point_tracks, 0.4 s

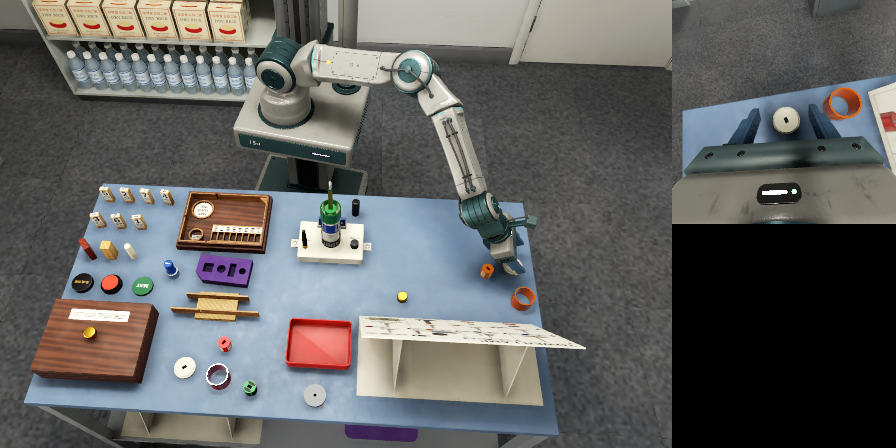R 459 79 1338, 61 49 62, -14 84 -53, 70. Base. Camera 1234, 0 -54 -84
0: (498.0, 231.5, 1.264)
1: (517.4, 239.4, 1.362)
2: (518.7, 270.5, 1.315)
base: (0.000, 0.000, 0.000)

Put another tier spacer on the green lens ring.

0: (497.7, 232.5, 1.266)
1: (517.2, 240.4, 1.364)
2: (518.5, 271.5, 1.316)
